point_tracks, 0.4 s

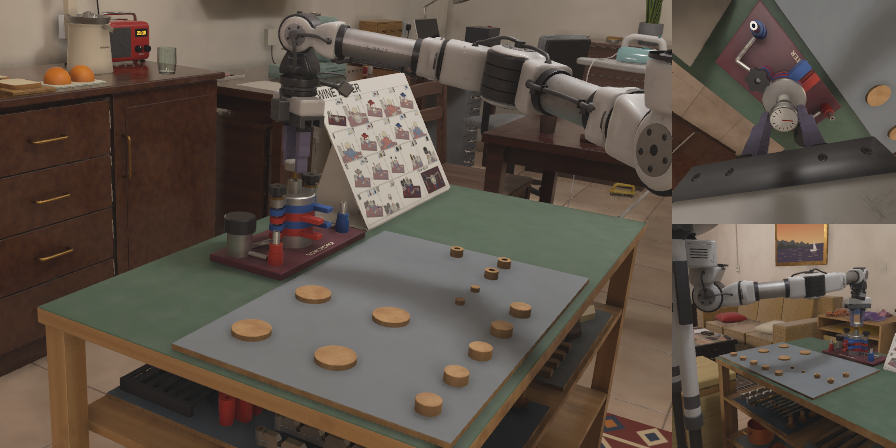R -72 -108 1415, -7 95 30, 49 30 -82, 36. Base. Camera 497, 6 -95 -31
0: (297.6, 93.8, 1.378)
1: (286.9, 158.0, 1.438)
2: (301.4, 165.4, 1.392)
base: (0.000, 0.000, 0.000)

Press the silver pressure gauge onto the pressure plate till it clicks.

0: (298.1, 98.7, 1.382)
1: (288.7, 163.2, 1.437)
2: (300.6, 169.4, 1.399)
